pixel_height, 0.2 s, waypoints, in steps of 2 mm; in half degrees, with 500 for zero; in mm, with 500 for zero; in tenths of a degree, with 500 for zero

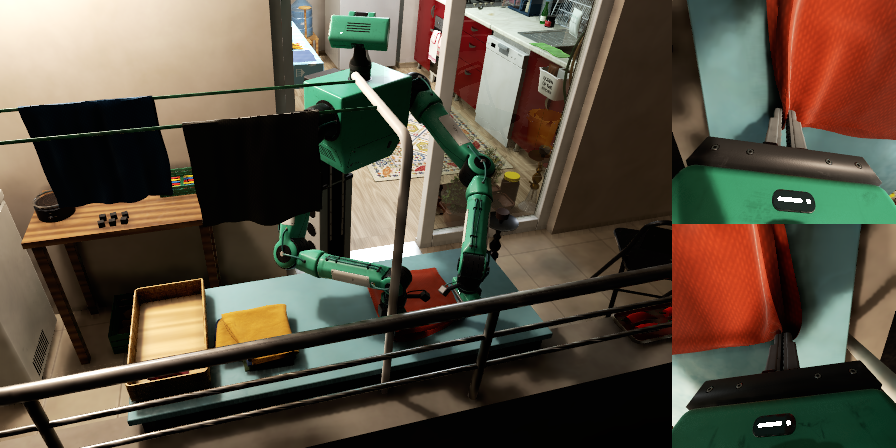R 180 1180 1093, -1 100 -1, 26 0 -97, 1. L 412 1183 1170, 0 100 3, -25 -3 97, 8. Base. Camera 2013, 0 58 82, 100 -1 0

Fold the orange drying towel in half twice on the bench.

R389323424497500498499 L459307423495500499499 B500500500
